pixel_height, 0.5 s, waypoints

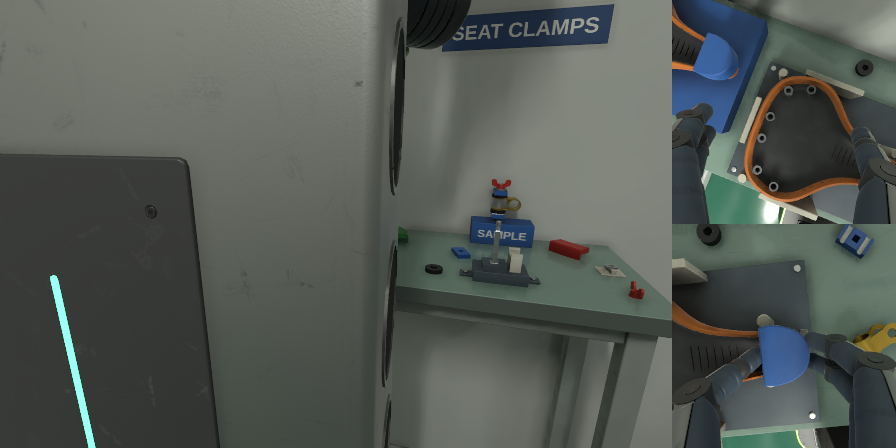R -143 206 822, 13 93 33, 95 -2 -32, 37, tips 0 -27 145, 12 27 146, -12 27 146. L -329 140 897, -4 91 41, 100 5 -2, 126, tips 0 75 145, 12 -74 147, -12 -74 147. Base. Camera 285, 0 28 96, 100 0 0

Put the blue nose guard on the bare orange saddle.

R271211078500500500515t500491500i500507500m500507500 L197176145500500500500 B500499500
